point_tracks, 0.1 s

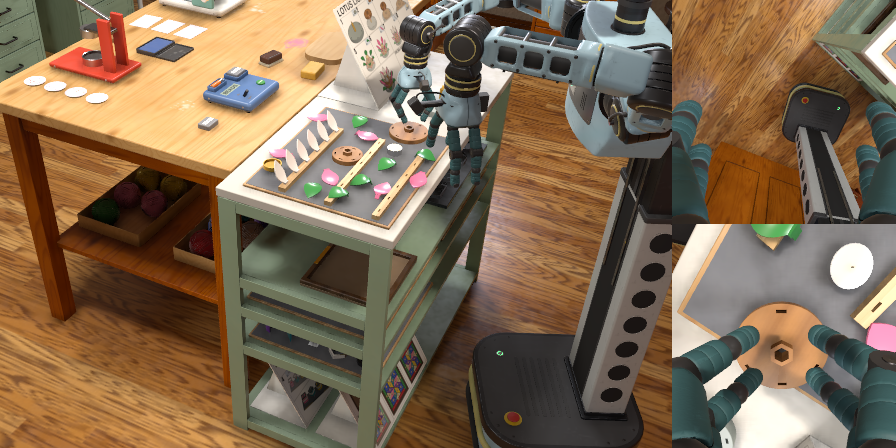R 196 -283 2062, -1 85 53, -98 11 -19, 34, tips 19 -25 131, 19 25 131, -19 25 131, -19 -25 131. L 205 -115 1407, -3 81 59, -22 -58 78, 112, tips 19 66 131, 19 -66 131, -19 -66 131, -19 66 131. Base. Camera 1918, 3 -81 -59
0: (414.0, 69.4, 1.998)
1: (420.9, 112.7, 2.067)
2: (401.0, 114.3, 2.057)
3: (0.019, -0.025, 0.131)
4: (0.019, 0.025, 0.131)
5: (-0.019, 0.025, 0.131)
6: (-0.019, -0.025, 0.131)
10: (459.7, 96.2, 1.336)
11: (439.3, 138.8, 1.458)
12: (464.6, 177.5, 1.355)
13: (0.019, 0.066, 0.131)
14: (0.019, -0.066, 0.131)
15: (-0.019, -0.066, 0.131)
16: (-0.019, 0.066, 0.131)
base: (0.000, 0.000, 0.000)

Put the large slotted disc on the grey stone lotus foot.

0: (414.0, 75.7, 2.009)
1: (420.9, 118.5, 2.078)
2: (401.1, 120.2, 2.068)
10: (459.7, 96.2, 1.336)
11: (439.4, 138.7, 1.458)
12: (464.6, 177.5, 1.355)
